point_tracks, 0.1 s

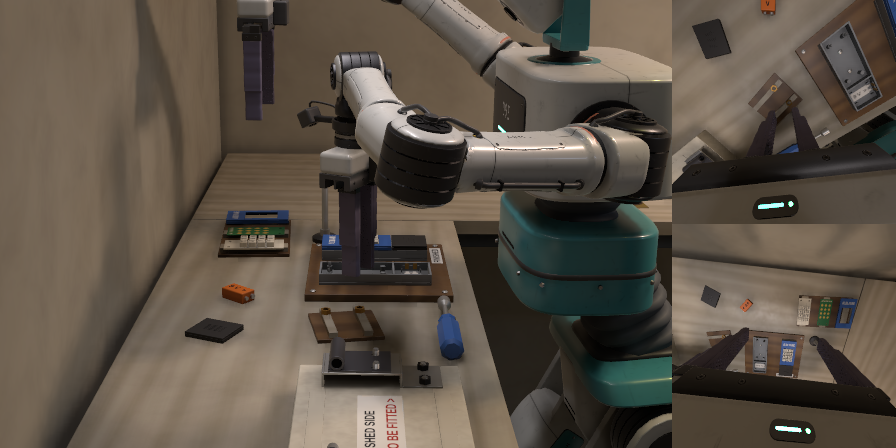R -117 -186 1665, 0 96 28, 7 -28 96, 128. L 31 54 1478, 1 96 28, 49 -24 83, 30. Base. Camera 560, 0 -96 -28
0: (258.0, 24.8, 1.631)
1: (252.6, 111.8, 1.594)
2: (266.0, 95.0, 1.735)
10: (357.2, 177.2, 1.444)
11: (365.8, 257.1, 1.498)
12: (348.5, 267.1, 1.457)
base: (0.000, 0.000, 0.000)

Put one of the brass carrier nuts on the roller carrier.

0: (257.7, 24.7, 1.630)
1: (252.2, 111.8, 1.593)
2: (265.7, 95.0, 1.735)
10: (358.4, 194.9, 1.463)
11: (364.5, 272.6, 1.520)
12: (352.1, 283.8, 1.475)
